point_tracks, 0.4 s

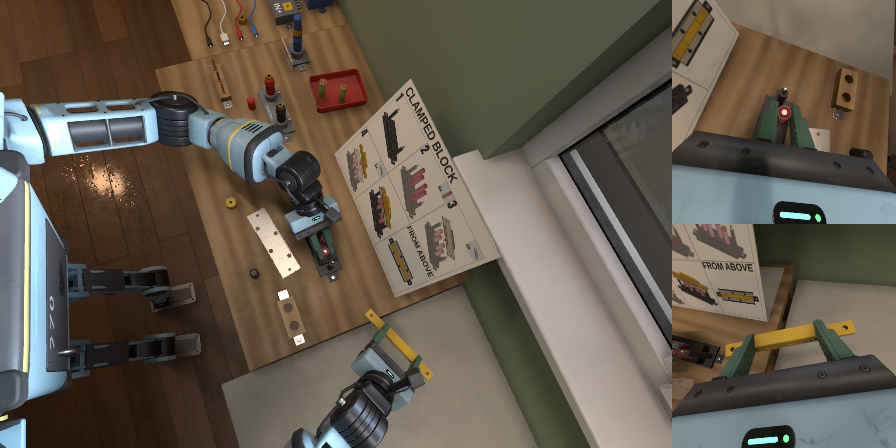R 132 251 755, 46 -31 83, 70 70 -13, 79. L -26 63 855, 24 80 55, -88 42 -22, 17. Base. Camera 919, 11 -28 -95
0: (378.1, 383.6, 0.655)
1: (382.0, 326.8, 0.761)
2: (416.7, 362.5, 0.749)
10: (309.5, 207.6, 0.788)
11: (316.8, 253.3, 0.851)
12: (330.8, 246.4, 0.859)
base: (0.000, 0.000, 0.000)

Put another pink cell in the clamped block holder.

0: (377.9, 383.6, 0.655)
1: (383.7, 328.5, 0.761)
2: (414.8, 360.6, 0.749)
10: (309.1, 209.4, 0.798)
11: (319.5, 253.0, 0.862)
12: (327.0, 249.3, 0.867)
